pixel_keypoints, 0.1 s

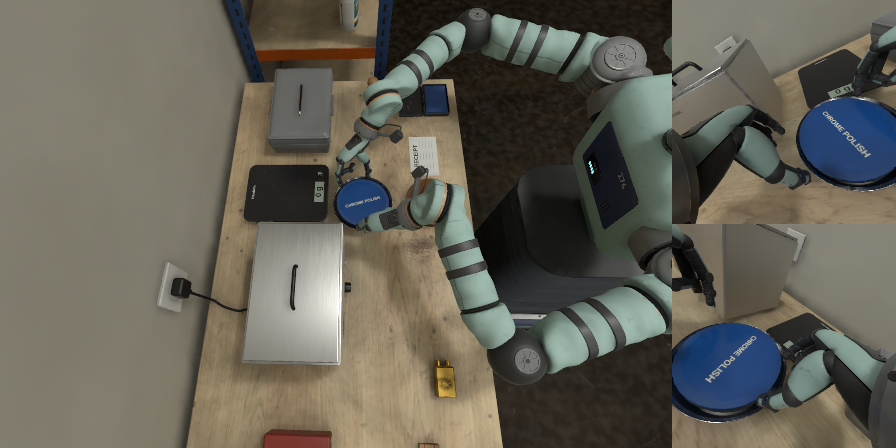R 46 -115 882, 17 70 69, -95 31 -7, 39, tips 13 4 105, 12 74 105, 6 37 62. L 90 -1 809, -5 11 99, 95 -31 8, 40, tips 13 -3 104, 13 -76 105, 5 -37 62. Camera 832, -5 -38 -92

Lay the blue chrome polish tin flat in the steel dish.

R509362487529418489504430488t499499499i500500500m500500500 L544481513545487511524497511t500500500i500500500m500500500
